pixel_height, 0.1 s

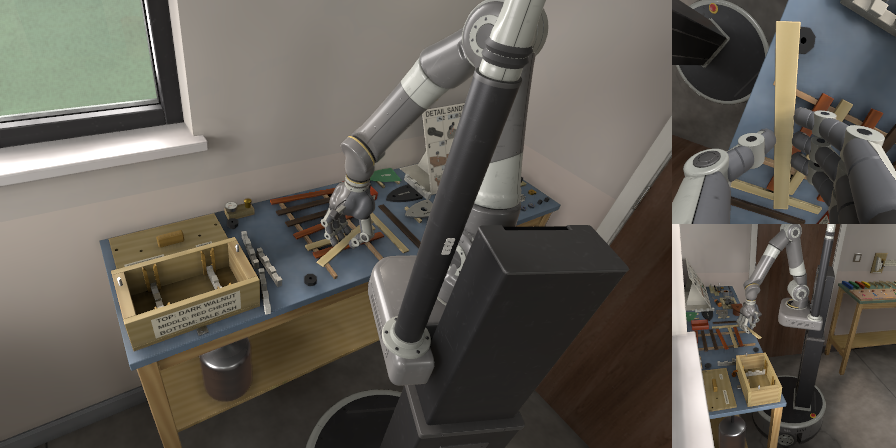R 112 759 869, -1 100 2, -80 -2 60, 18, tips 0 -22 175, 30 19 178, 0 19 178, -30 20 178. Base. Camera 866, 7 63 77, 99 -11 0

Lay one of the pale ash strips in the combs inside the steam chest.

R338236113503482502485t500506498i500495498m500496499r500496499 B500500500
